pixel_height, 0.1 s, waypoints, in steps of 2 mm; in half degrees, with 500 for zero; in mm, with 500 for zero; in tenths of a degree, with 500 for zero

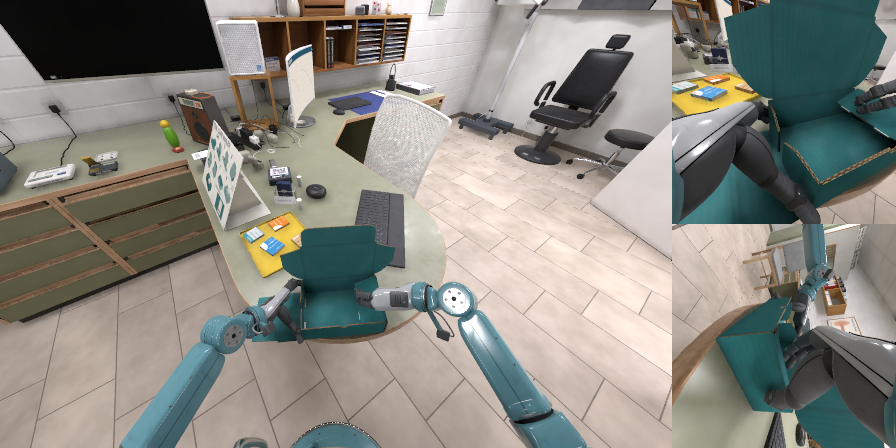R 99 572 306, -26 77 58, -97 -20 -17, 49, tips 14 16 124, 20 81 125, 4 78 125. L -84 610 279, 70 71 1, 2 0 -100, 96, tips 15 30 110, 20 -127 109, 4 -126 110. Base. Camera 1376, 0 70 72, 100 0 0

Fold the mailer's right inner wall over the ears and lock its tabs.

R371295398505506492482t503506500i501495500m500498500 L306310383500503500500t500500500i501502502m500500500 B500500500
